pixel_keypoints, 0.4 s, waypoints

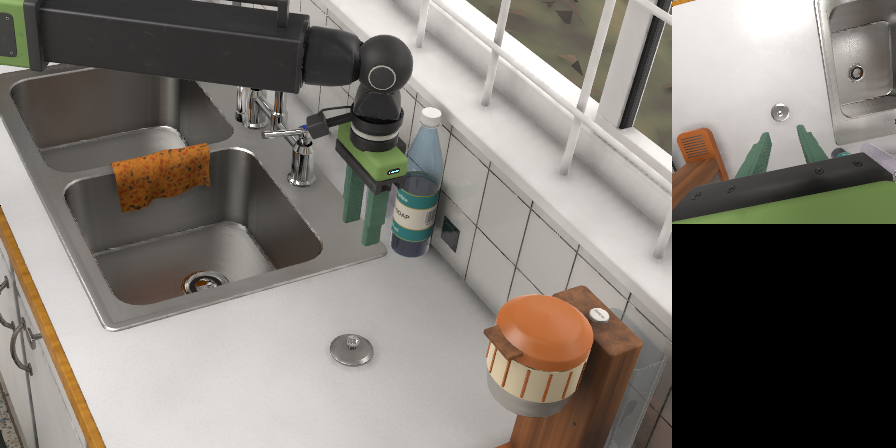R 36 1 1426, -9 78 62, -47 -58 66, 44. Camera 1283, 9 -79 -61

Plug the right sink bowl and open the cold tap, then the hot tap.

R530485538532602536511562535
